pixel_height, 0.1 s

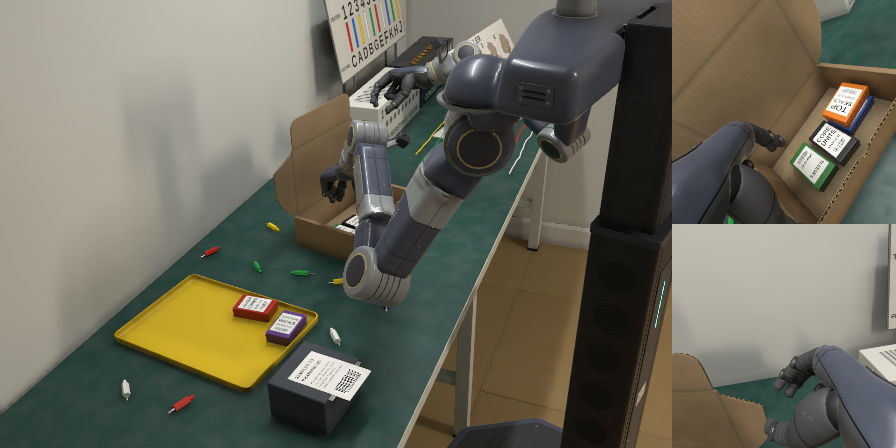R 83 620 1673, -63 65 -42, -67 -18 72, 32, tips 15 23 125, 24 70 126, 6 70 125, -10 40 66, -22 39 59. L -12 742 1371, 0 100 0, 49 0 -87, 96, tips 15 11 123, 23 -102 125, 6 -105 125, -10 -40 65, -22 -40 59. Base. Camera 858, -3 50 87, 100 5 0

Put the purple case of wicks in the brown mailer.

R381103238500500500501t500500500i500500500m500500500r500500500l500500499 L337218114500516500499t500499501i500497499m500499500r500500501l500500500 B500500500
